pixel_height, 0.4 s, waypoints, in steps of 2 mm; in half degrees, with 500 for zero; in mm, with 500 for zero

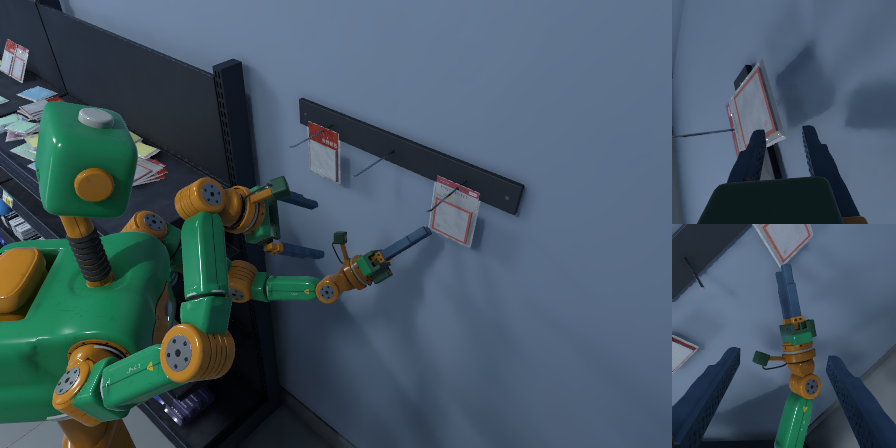R -38 551 670, 65 60 46, 13 51 -85, 80. L 172 639 765, 80 -59 10, 35 60 72, 34. Camera 1873, 0 63 78, 100 0 0

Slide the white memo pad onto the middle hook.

R311228661500500500500 L431227626502501500500
